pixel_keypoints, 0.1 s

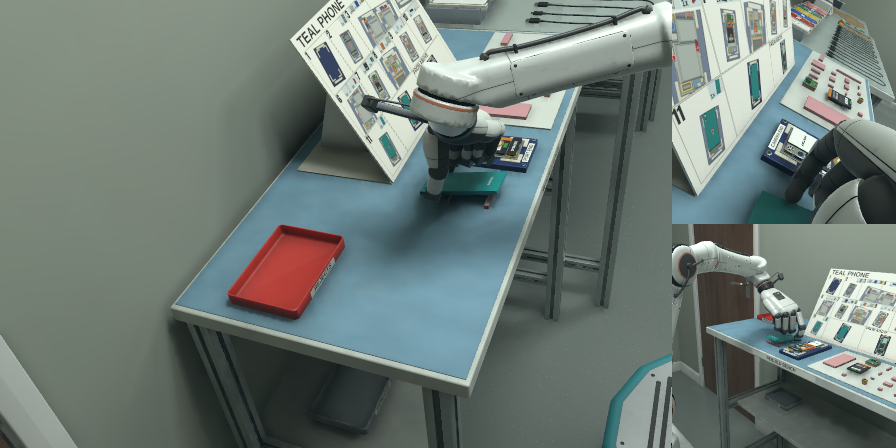R 181 -71 1160, 0 73 69, 42 -62 66, 29, tips 24 33 157, 22 104 163, 9 64 89, -14 61 79, -31 60 72. Base. Camera 710, -15 -77 -63

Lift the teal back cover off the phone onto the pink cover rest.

R613347499600449498610422501t499500502i500500502m500500501r500500500l500500500 B500500500
